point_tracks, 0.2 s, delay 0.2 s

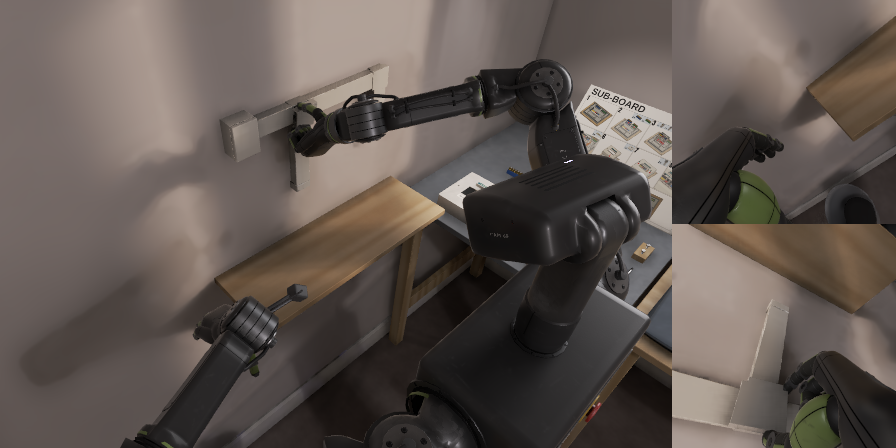R -78 -219 1023, -58 -60 54, -27 77 57, 27, tips 15 19 125, 16 76 125, 6 45 63, -10 43 56, -22 42 51. L -183 228 890, -1 74 68, 67 51 -54, 96, tips 15 12 123, 21 -106 124, 4 -106 125, -13 -107 122, -28 -104 102. Base. Camera 1769, 1 -74 -68
0: (331.2, 148.7, 0.958)
1: (300.6, 108.9, 1.010)
2: (295.6, 128.7, 1.037)
3: (0.015, 0.019, 0.125)
4: (0.016, 0.076, 0.125)
5: (0.006, 0.045, 0.063)
6: (-0.010, 0.043, 0.056)
7: (-0.022, 0.042, 0.051)
10: (225.5, 306.7, 0.809)
11: (253.0, 368.8, 0.858)
12: (217.7, 327.7, 0.922)
13: (0.015, 0.012, 0.123)
14: (0.021, -0.106, 0.124)
15: (0.004, -0.106, 0.125)
16: (-0.013, -0.107, 0.122)
17: (-0.028, -0.104, 0.102)
base: (0.000, 0.000, 0.000)

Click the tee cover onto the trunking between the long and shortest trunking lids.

0: (328.5, 147.0, 0.955)
1: (297.8, 110.6, 1.012)
2: (294.5, 124.1, 1.030)
3: (0.017, 0.039, 0.120)
4: (0.017, 0.056, 0.121)
6: (-0.010, 0.043, 0.055)
7: (-0.021, 0.041, 0.052)
10: (225.6, 306.7, 0.809)
11: (253.0, 368.8, 0.858)
12: (217.7, 327.6, 0.921)
